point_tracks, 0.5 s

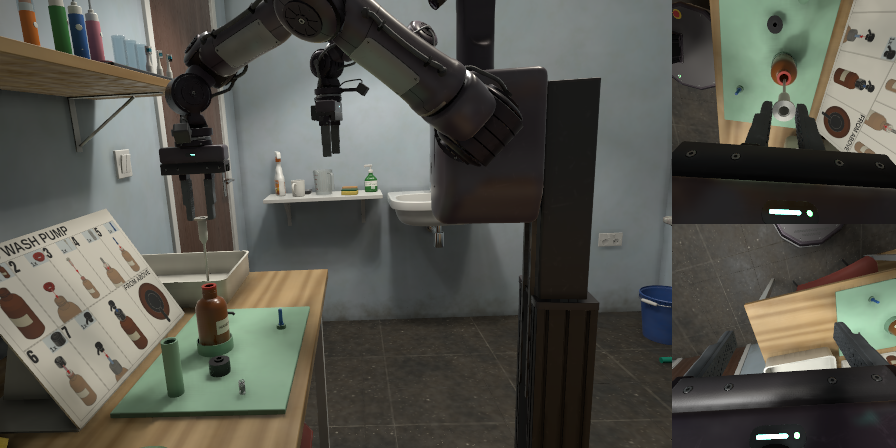R -11 -187 1144, 5 98 21, -18 21 -96, 110. L -246 -20 821, 5 98 20, -100 5 -2, 26. Base. Camera 415, -5 -98 -21
0: (328.1, 100.7, 1.119)
1: (335.2, 148.1, 1.206)
2: (325.8, 151.0, 1.081)
10: (192.9, 145.5, 0.797)
11: (187.6, 212.8, 0.821)
12: (212.7, 211.5, 0.822)
base: (0.000, 0.000, 0.000)

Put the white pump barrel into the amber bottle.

0: (328.2, 100.7, 1.119)
1: (335.3, 148.1, 1.207)
2: (325.9, 150.9, 1.082)
10: (195.9, 172.2, 0.807)
11: (191.7, 237.8, 0.831)
12: (214.4, 236.6, 0.832)
